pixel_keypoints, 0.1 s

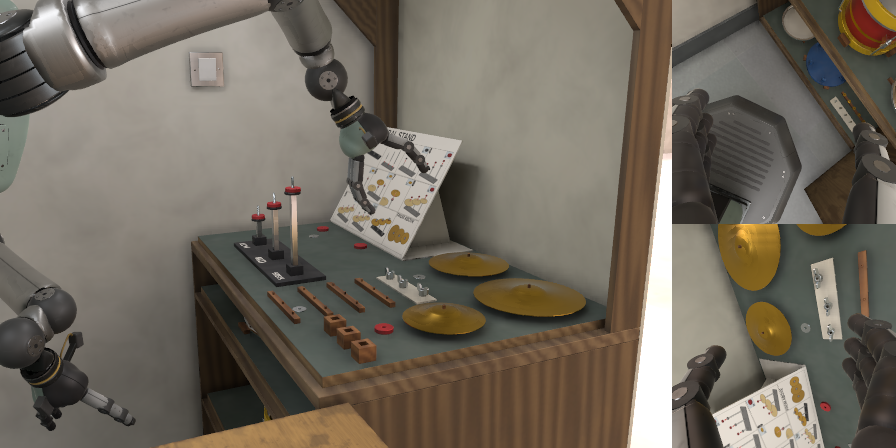R 109 -74 1226, 54 79 29, -82 58 -3, 111, tips 0 -65 146, 23 65 147, 0 64 147, -23 65 147. L -438 341 1156, 21 68 70, 96 -1 -28, 126, tips 0 76 145, 23 -74 147, 0 -74 147, -23 -74 147. Base. Camera 1254, -1 -97 -24

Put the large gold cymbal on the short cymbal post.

R539391495605429485555496495t500501500i500498500m500498500r500498500 L221732500 B500500500
